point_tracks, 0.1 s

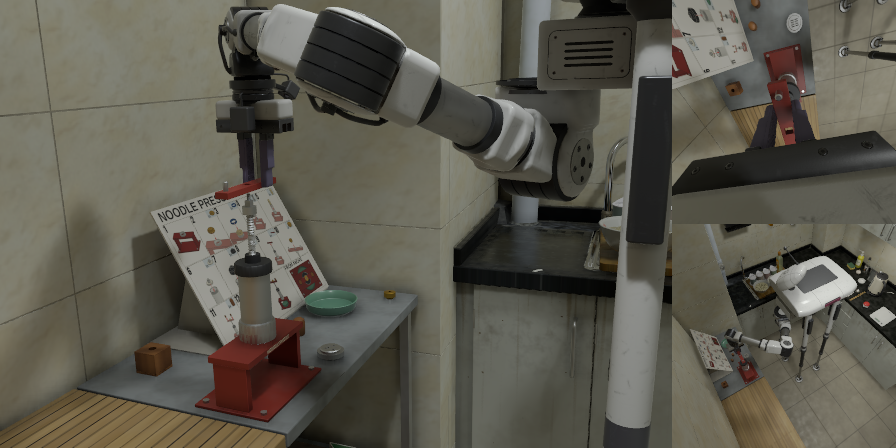R -122 -71 1019, 3 97 23, 91 7 -40, 21. Base. Camera 501, -4 -97 -23
0: (252.5, 99.7, 0.992)
1: (245.4, 177.2, 1.028)
2: (268.4, 178.4, 1.011)
base: (0.000, 0.000, 0.000)

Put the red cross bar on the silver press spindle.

0: (253.2, 106.4, 0.993)
1: (248.8, 183.7, 1.027)
2: (266.3, 184.6, 1.015)
